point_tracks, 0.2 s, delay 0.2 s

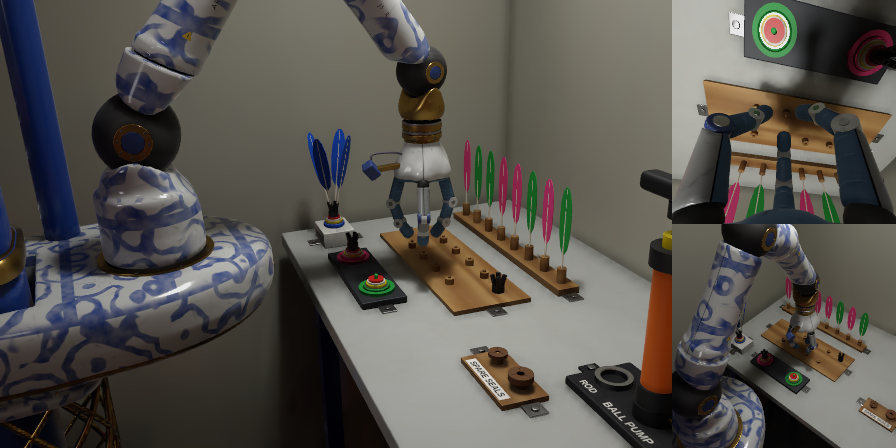R 137 12 1074, 5 94 33, 7 -34 94, 32, tips 0 -23 147, 21 12 147, -21 12 147. Base. Camera 475, -6 -94 -35
0: (420.9, 156.8, 1.034)
1: (422.1, 236.2, 1.050)
2: (420.6, 224.8, 1.099)
3: (0.000, -0.023, 0.147)
4: (0.021, 0.012, 0.147)
5: (-0.021, 0.012, 0.147)
base: (0.000, 0.000, 0.000)

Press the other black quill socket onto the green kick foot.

0: (463.8, 161.4, 0.995)
1: (459.7, 243.5, 1.013)
2: (466.3, 231.5, 1.058)
5: (-0.022, 0.012, 0.147)
